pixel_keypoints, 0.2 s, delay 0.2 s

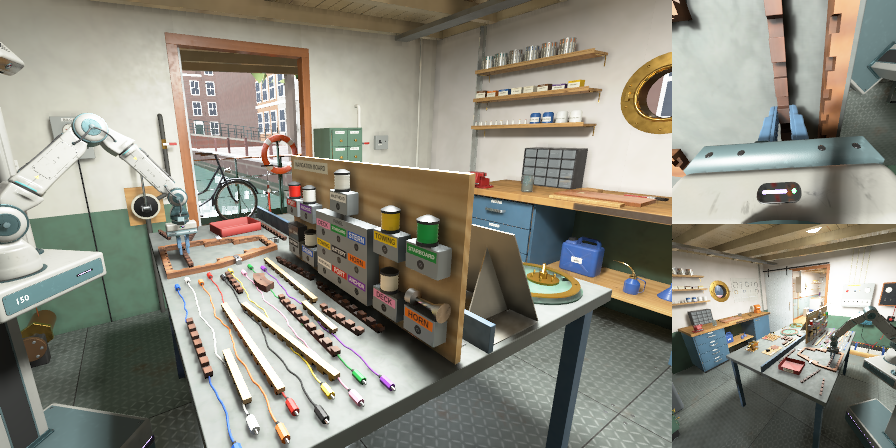R -620 110 1408, 2 97 24, -85 14 -50, 15. Base. Camera 1348, -2 -97 -25

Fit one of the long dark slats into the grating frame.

R345500502351542499346543505
